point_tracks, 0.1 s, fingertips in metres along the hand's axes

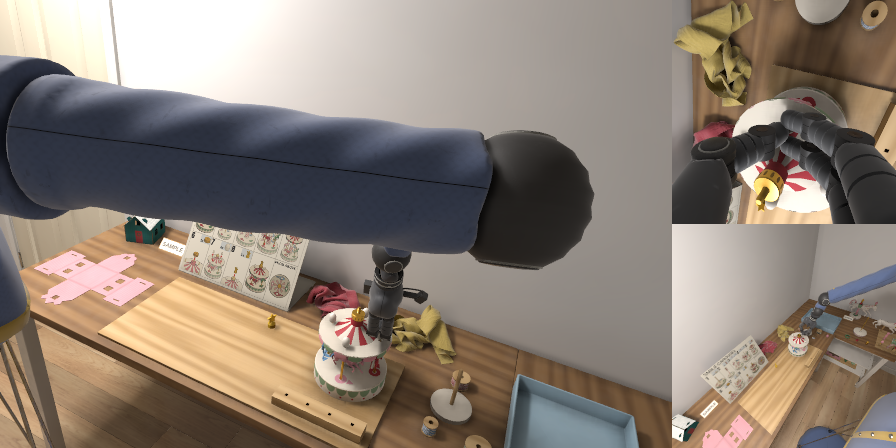R 109 240 1080, 1 70 72, -30 68 -66, 0, tips 0 -7 176, 15 6 178, -15 7 178. Base. Camera 1645, 10 -89 -45
0: (385.1, 295.2, 0.994)
1: (382.4, 321.6, 1.086)
2: (380.4, 328.7, 1.073)
3 thumb: (0.000, -0.007, 0.176)
4 index: (0.015, 0.006, 0.178)
5 middle: (-0.015, 0.007, 0.178)
base: (0.000, 0.000, 0.000)

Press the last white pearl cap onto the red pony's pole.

0: (385.1, 295.2, 0.994)
1: (382.3, 321.6, 1.087)
2: (380.3, 328.7, 1.073)
3 thumb: (0.000, -0.006, 0.176)
4 index: (0.015, 0.004, 0.178)
5 middle: (-0.015, 0.006, 0.178)
